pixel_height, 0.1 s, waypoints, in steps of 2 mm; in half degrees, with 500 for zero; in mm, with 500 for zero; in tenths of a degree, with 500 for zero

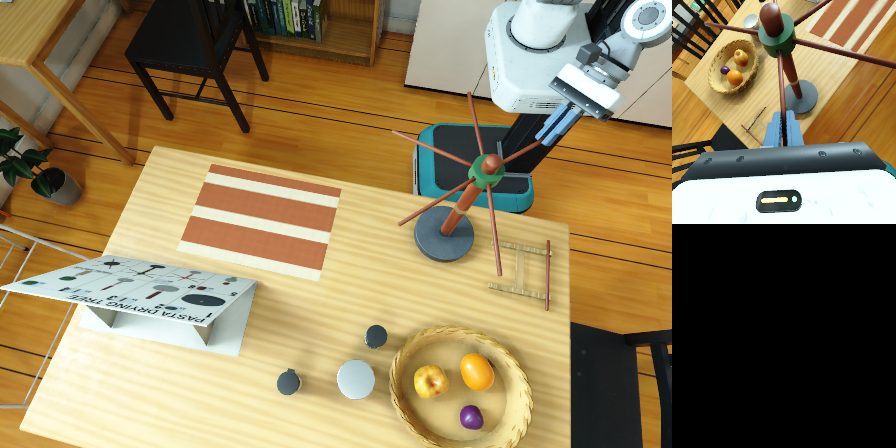R 397 619 432, -45 78 -43, -49 19 85, 7. Base. Camera 1719, -2 93 38, 100 2 0

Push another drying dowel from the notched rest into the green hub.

R544137550500500500493 B501500500
